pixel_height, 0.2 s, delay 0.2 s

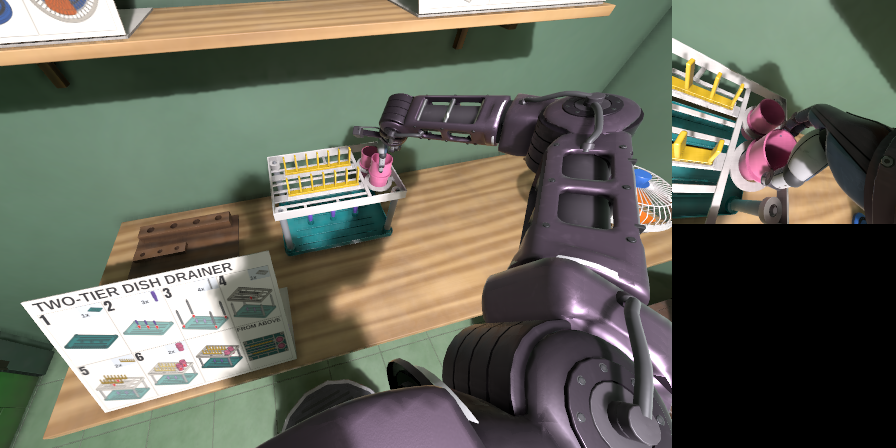R 124 417 552, -1 100 0, 18 0 98, 50, tips 13 4 104, 20 66 105, 5 67 105, -8 36 47, -18 35 43. Base. Camera 677, 0 78 62, 100 0 0

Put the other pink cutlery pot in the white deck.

R379168231500500500485t500515499i499493500m500494499r500500500l500500500 B500500500
